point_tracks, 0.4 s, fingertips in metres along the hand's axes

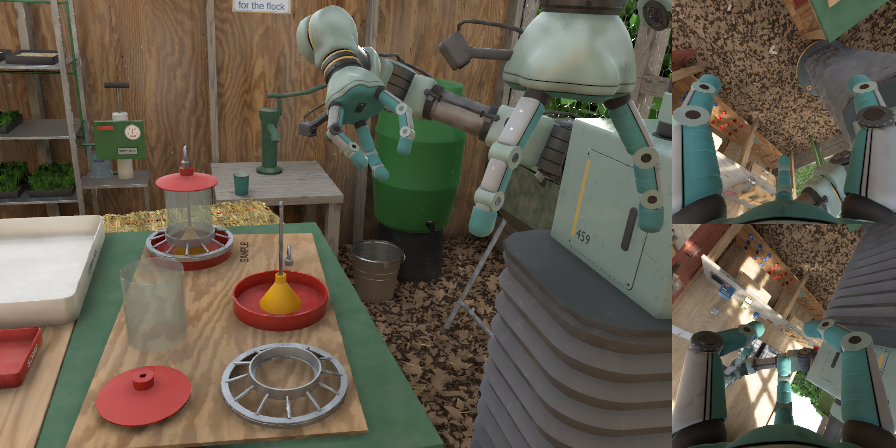R 63 -90 762, 32 85 -42, 86 -7 51, 51, tips 0 -34 146, 29 17 147, -29 17 147. L 176 -20 470, -4 92 38, -15 -38 91, 142, tips 0 82 147, 71 -41 147, -71 -41 147. Base. Camera 616, 5 -93 -37
0: (351.2, 92.2, 0.812)
1: (358.8, 158.0, 0.744)
2: (401.0, 157.3, 0.781)
3 thumb: (0.000, -0.034, 0.146)
4 index: (0.029, 0.017, 0.147)
5 middle: (-0.029, 0.017, 0.147)
10: (571.1, 51.6, 0.424)
11: (501.2, 170.9, 0.543)
12: (598.1, 237.5, 0.396)
13 thumb: (0.000, 0.082, 0.147)
14 index: (0.071, -0.041, 0.147)
15 middle: (-0.071, -0.041, 0.147)
base: (0.000, 0.000, 0.000)

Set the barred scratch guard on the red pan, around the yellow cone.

0: (341.1, 96.1, 0.799)
1: (330.1, 178.6, 0.771)
2: (373.7, 176.7, 0.805)
4 index: (0.030, 0.017, 0.147)
10: (570.9, 51.4, 0.424)
11: (501.2, 170.9, 0.543)
12: (598.2, 237.3, 0.395)
